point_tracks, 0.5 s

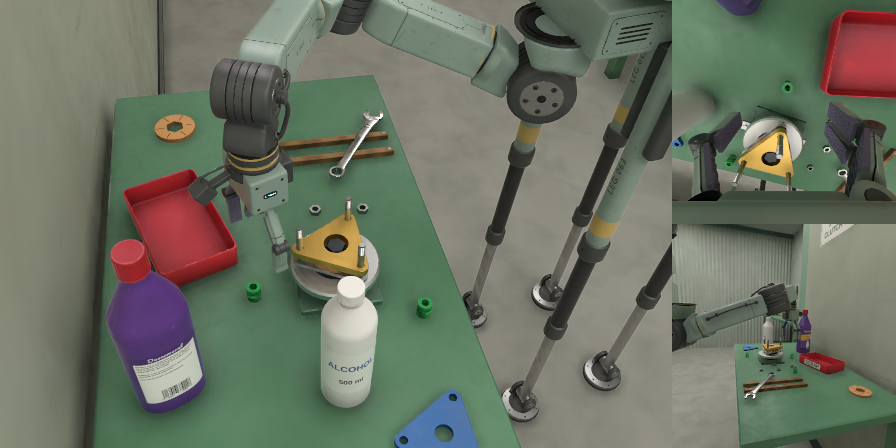R -105 20 912, -2 69 73, -52 -63 58, 102. Base. Camera 816, 2 -68 -73
0: (254.1, 173.9, 0.825)
1: (280.4, 266.9, 0.877)
2: (241.0, 210.2, 0.948)
base: (0.000, 0.000, 0.000)

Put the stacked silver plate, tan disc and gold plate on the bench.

0: (326.7, 148.7, 0.820)
1: (357.4, 244.1, 0.872)
2: (296.5, 188.0, 0.943)
